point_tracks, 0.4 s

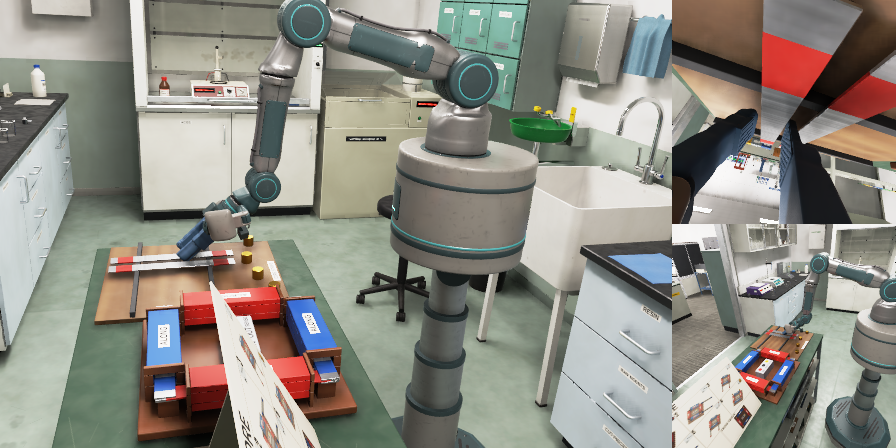R -357 72 1402, -74 67 0, 31 35 -89, 34. Base. Camera 1492, 6 -94 -35
0: (221.4, 219.3, 1.402)
1: (182.7, 249.0, 1.426)
2: (184.6, 258.0, 1.378)
base: (0.000, 0.000, 0.000)

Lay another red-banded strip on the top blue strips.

0: (221.6, 221.5, 1.403)
1: (183.0, 251.1, 1.428)
2: (184.8, 260.2, 1.380)
